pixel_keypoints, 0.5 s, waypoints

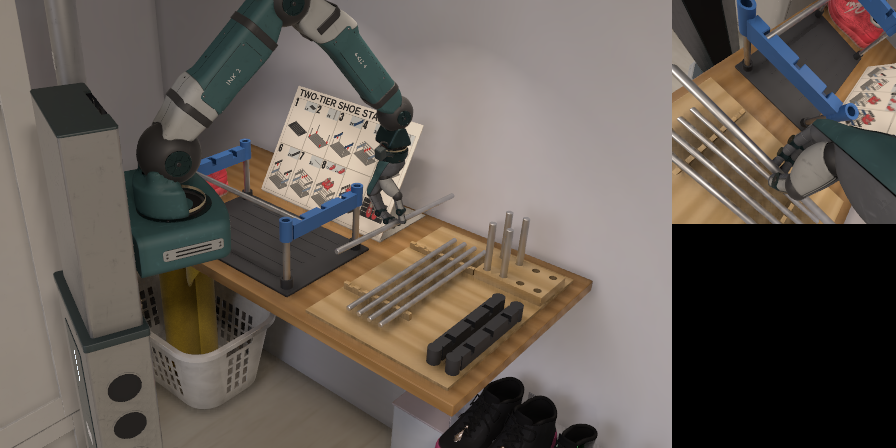R 134 -9 1646, 44 90 4, -60 26 75, 7, tips 15 35 124, 23 58 125, 7 57 125. Base. Camera 929, 2 -88 -48

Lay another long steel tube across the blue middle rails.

R526369499546446493541450491t501510497i500496499m499495498 B500500500
